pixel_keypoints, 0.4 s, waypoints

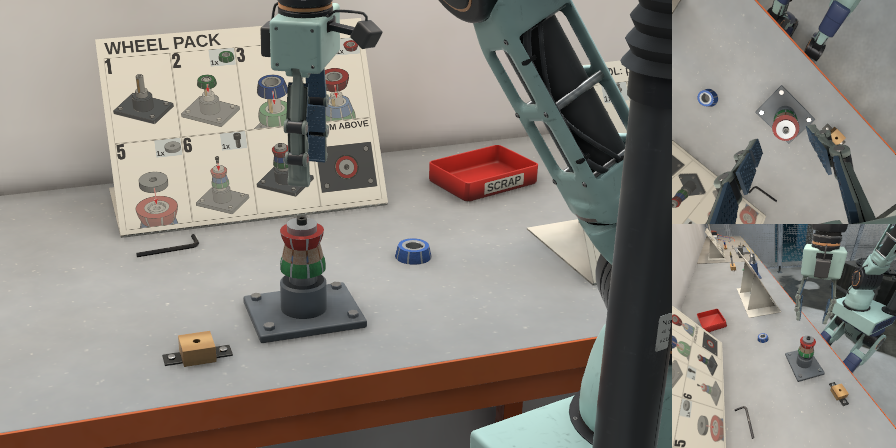R -34 -81 1369, 0 90 43, -25 42 -87, 68. Camera 734, -1 -90 -43

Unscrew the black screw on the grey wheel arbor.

R462338522468462507459483536
